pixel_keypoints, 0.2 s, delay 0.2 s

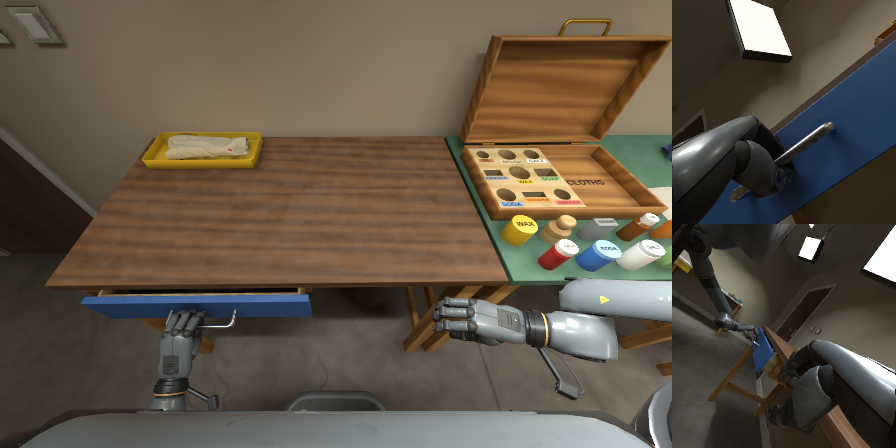R 237 224 547, -53 38 76, -80 -53 -29, 34, tips 17 21 124, 26 72 124, 6 72 124, -15 72 121. L -342 233 649, -1 -47 88, 2 88 47, 0, tips 15 -41 122, 24 -49 122, 6 -48 122, -13 -54 119. Base. Head 0 52. Camera 1414, 0 -62 -79

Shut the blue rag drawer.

R667647502619663503600645499t500499499i500500500r500500500 L343685521369626518367618518t505477489i499508496m500503498r500500500 B500500500 E501500
